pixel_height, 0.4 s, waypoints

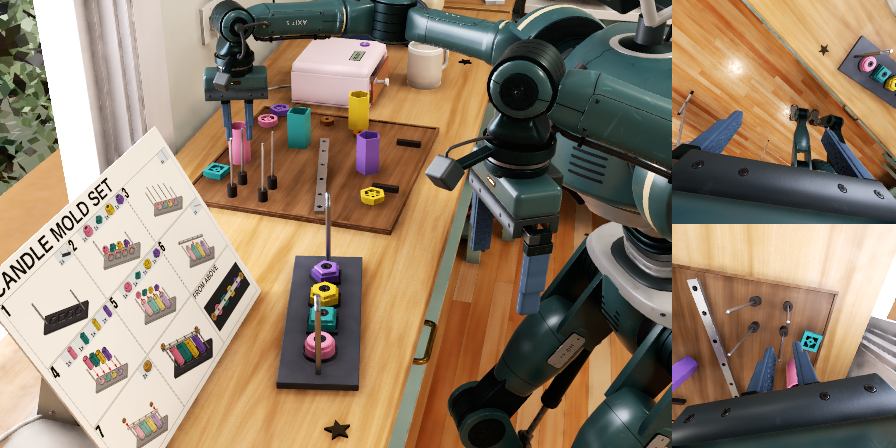R -176 673 1446, 0 100 0, -100 0 -9, 25. L 175 502 747, 0 100 0, -25 0 97, 110. Base. Camera 786, 0 51 86, 100 0 0

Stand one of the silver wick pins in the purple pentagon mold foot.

R239148080500500500500 L502268284
